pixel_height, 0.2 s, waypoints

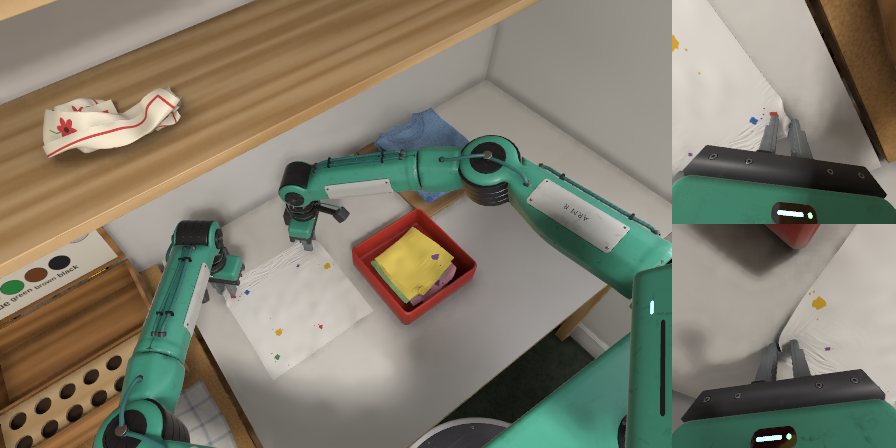R -124 925 609, 0 100 -2, -19 -2 -98, 19. L -309 925 488, 0 100 0, -98 0 18, 18. Base. Camera 938, -5 81 58, 100 7 0

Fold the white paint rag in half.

R309241007501500500495 L225289008499500500497 B500500500
